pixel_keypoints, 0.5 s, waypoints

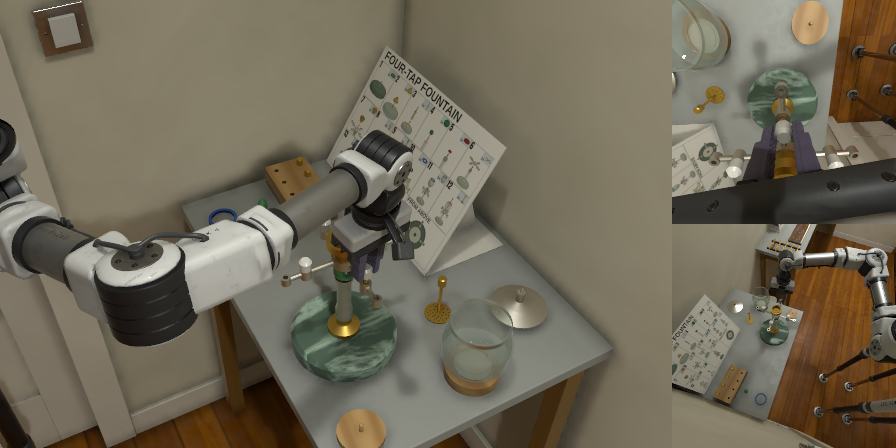R 45 67 1134, -7 67 74, -78 42 -46, 19. Base. Camera 1063, 0 -74 -67

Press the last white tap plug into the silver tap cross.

R536489504533564499523572507 B500500500
